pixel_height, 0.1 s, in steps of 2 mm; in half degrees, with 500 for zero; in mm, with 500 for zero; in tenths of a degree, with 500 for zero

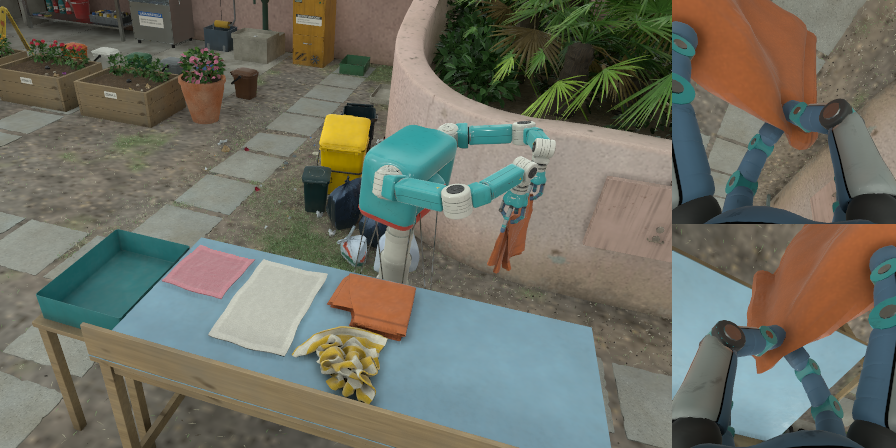R 686 976 1590, 0 100 2, 83 1 -56, 2, tips 0 -8 120, 76 0 122, 0 8 119, -75 0 122. L 812 972 1765, 0 100 1, -83 -1 56, 2, tips 0 7 122, 76 0 121, 0 -8 120, -75 0 122. Base. Camera 2095, 3 54 84, 100 -5 0

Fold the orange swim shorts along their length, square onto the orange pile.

R508219560500500500498t500516489i500500500m500478482r500500500 L527196562500500500498t500481486i500500500m500524481r500500500 B499506450
